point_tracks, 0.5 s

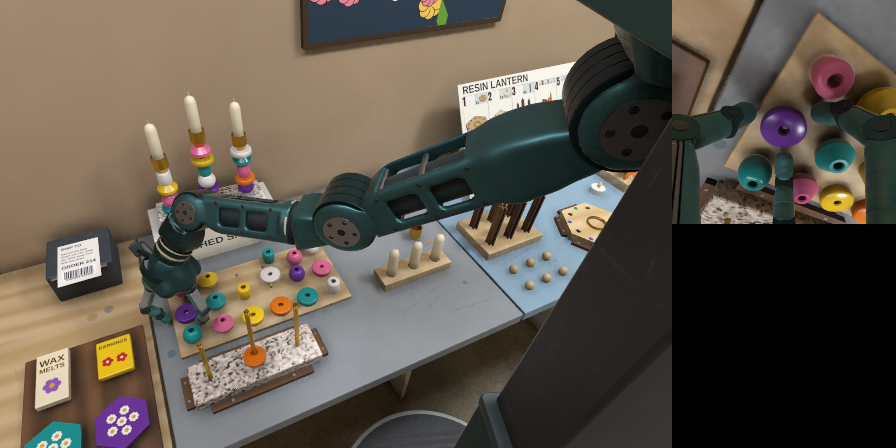R -294 168 840, -2 73 68, 89 -30 35, 55, tips 0 -36 152, 31 18 152, -31 18 152. Base. Camera 730, 3 -73 -68
0: (169.6, 268.2, 0.758)
1: (164.7, 316.1, 0.827)
2: (203.7, 301.9, 0.853)
3: (0.000, -0.036, 0.152)
4: (0.031, 0.018, 0.152)
5: (-0.031, 0.018, 0.152)
base: (0.000, 0.000, 0.000)

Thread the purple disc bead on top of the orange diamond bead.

0: (169.8, 269.3, 0.760)
1: (166.9, 316.2, 0.830)
2: (201.6, 303.5, 0.853)
3: (0.000, -0.030, 0.152)
4: (0.027, 0.016, 0.152)
5: (-0.027, 0.016, 0.152)
